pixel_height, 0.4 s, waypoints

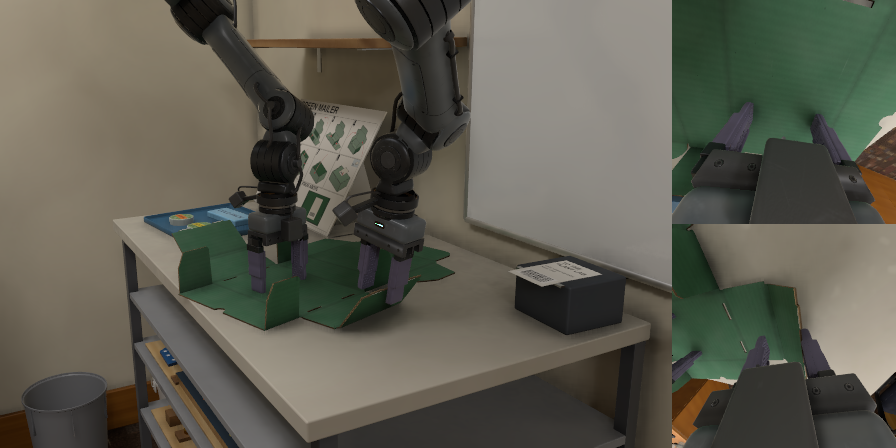R 63 366 1011, -13 98 12, 71 18 -69, 47. L -104 407 1175, 0 100 0, -70 0 -72, 84. Base. Camera 422, 0 25 97, 100 1 0

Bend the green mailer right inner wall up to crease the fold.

R375281062500499500460 L278284003500500500501 B500500500
